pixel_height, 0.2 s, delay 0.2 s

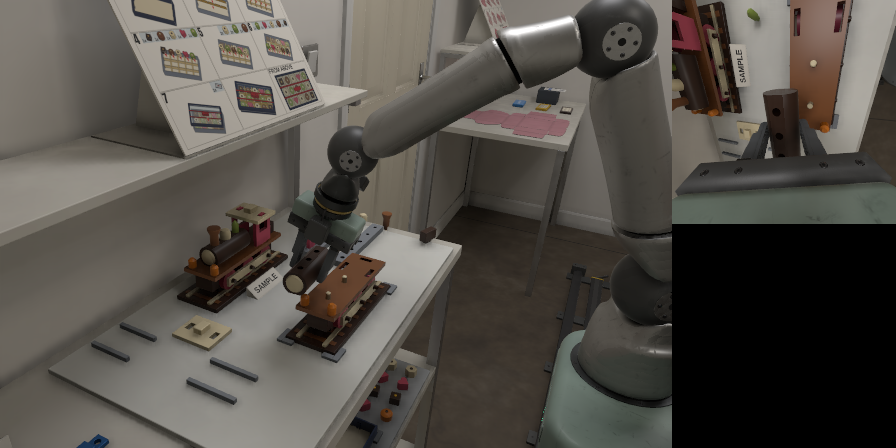R -26 452 784, -28 95 12, 88 30 -37, 43. Base. Camera 591, 2 43 90, 100 -4 0

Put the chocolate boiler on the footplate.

R336268120500508499494
